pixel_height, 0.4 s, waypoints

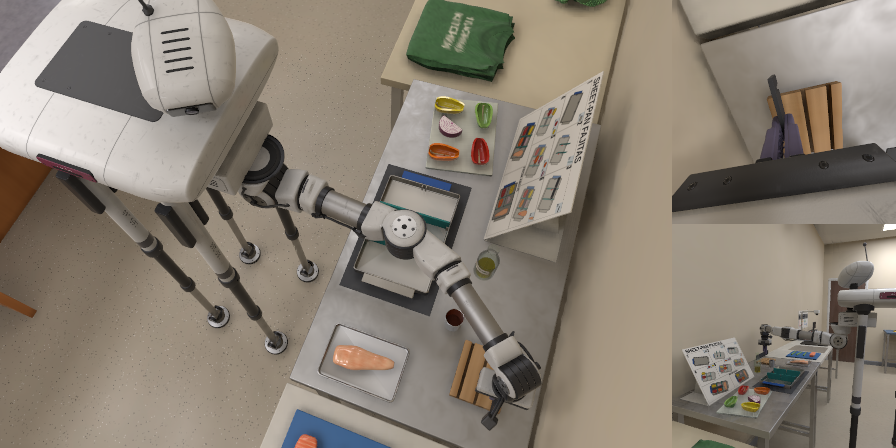R 261 1290 183, 0 100 -1, -93 0 36, 4. Base. Camera 1361, -7 90 44, 100 8 0

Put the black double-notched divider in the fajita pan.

R472360110501500500496 B500500500
